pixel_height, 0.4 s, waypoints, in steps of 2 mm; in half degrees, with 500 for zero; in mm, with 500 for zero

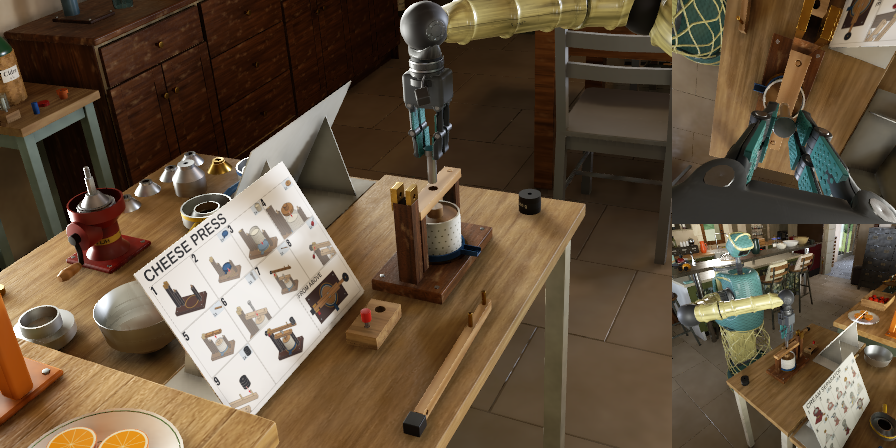R 111 665 1487, 0 100 -1, -87 0 49, 25. Camera 1681, -5 48 88, 99 11 0

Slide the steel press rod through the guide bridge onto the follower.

R430148504500500500490
